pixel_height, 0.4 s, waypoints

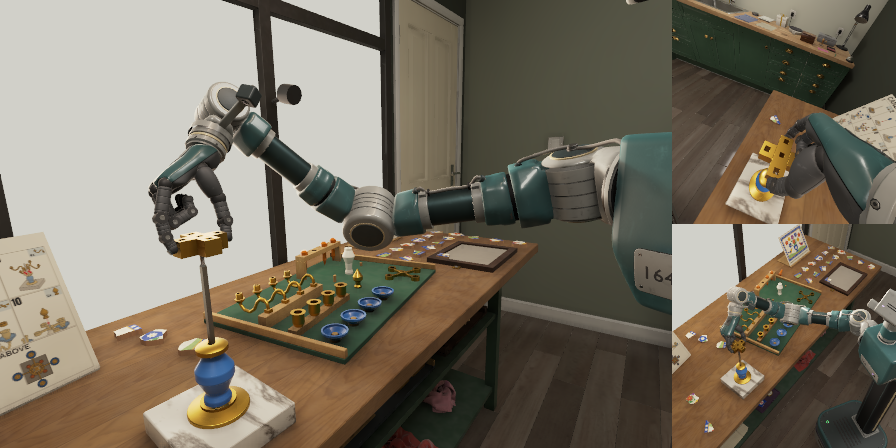R -190 106 488, 26 94 -23, -67 1 -74, 41, tips 15 8 124, 15 85 125, 6 44 63, -10 42 56, -22 41 51. Base. Camera 399, -1 19 98, 100 4 0

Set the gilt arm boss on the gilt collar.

R201259263500499501485t502528496i503472496m500500500r500500501l501499501 B500500500
